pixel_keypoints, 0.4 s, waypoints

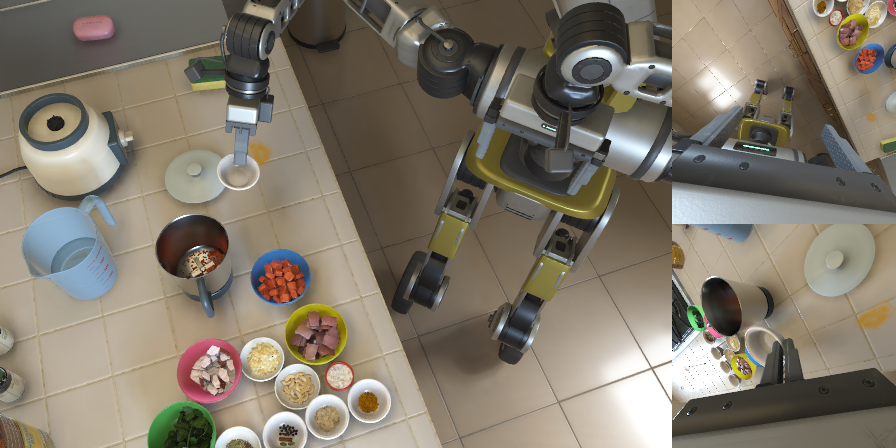R -161 -115 1043, -16 78 60, -2 -62 79, 4. L 242 -74 775, -1 47 89, -90 -40 20, 110. Camera 1941, 1 -47 -88

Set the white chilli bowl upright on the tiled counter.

R430298590431393583431385579 L722320500642382500740440500
